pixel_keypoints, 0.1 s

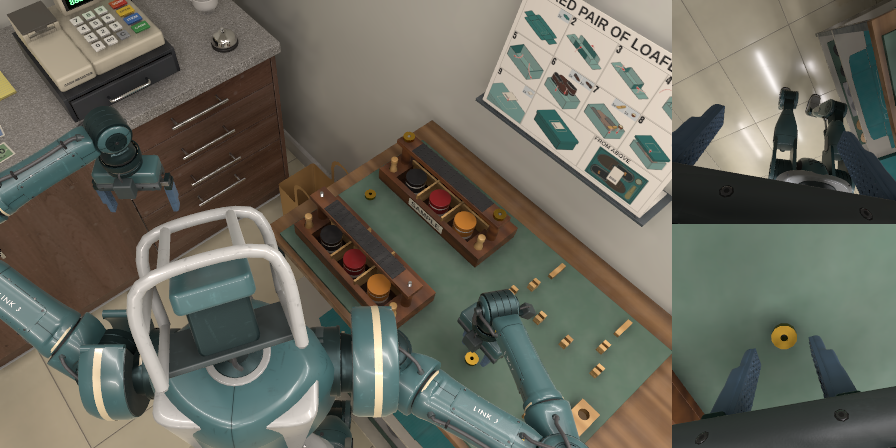R 299 269 1237, 1 55 83, 55 69 -47, 48. L -370 -38 1117, 1 55 83, 100 -1 0, 110. Base. Camera 1254, 0 -55 -83

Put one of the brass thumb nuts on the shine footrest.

R649653505627668504648706505 L289410500
